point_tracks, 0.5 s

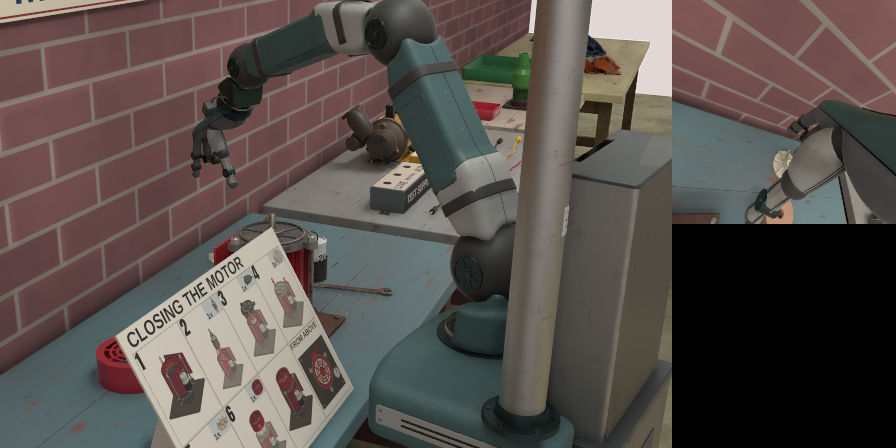R -223 -86 1625, 3 96 29, -67 -19 72, 72, tips 15 -12 123, 15 105 124, 6 44 74. Base. Camera 720, 2 -94 -34
0: (207.8, 110.2, 1.590)
1: (227.1, 179.6, 1.592)
2: (198.6, 171.8, 1.658)
3: (0.015, -0.012, 0.123)
4: (0.015, 0.105, 0.124)
5: (0.006, 0.044, 0.074)
base: (0.000, 0.000, 0.000)

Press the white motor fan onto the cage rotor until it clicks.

0: (215.0, 109.2, 1.606)
1: (227.0, 177.2, 1.627)
2: (206.2, 168.0, 1.674)
3: (0.015, 0.005, 0.125)
4: (0.015, 0.086, 0.126)
